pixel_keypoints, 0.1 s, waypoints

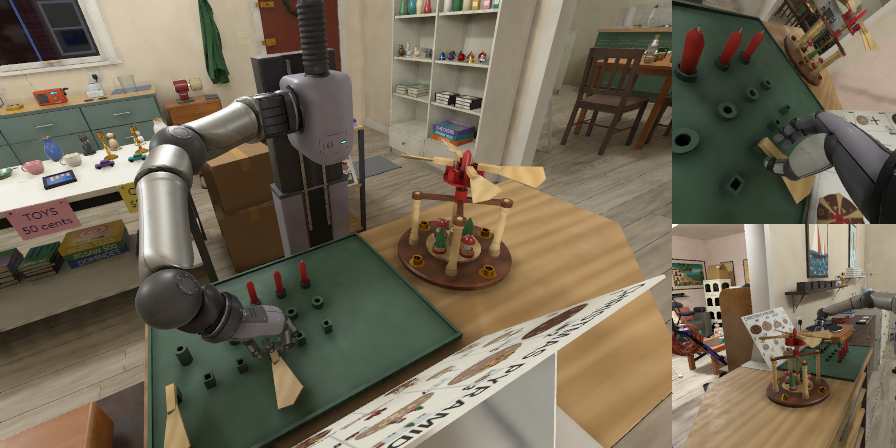R -104 202 515, 7 84 54, 89 -30 34, 22, tips 13 22 105, 20 56 106, 5 57 105, -9 34 55. Base. Camera 485, -7 -84 -54

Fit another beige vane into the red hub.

R421611507426694510445681504t499505500i500494500m500495500r500500500 B500500500
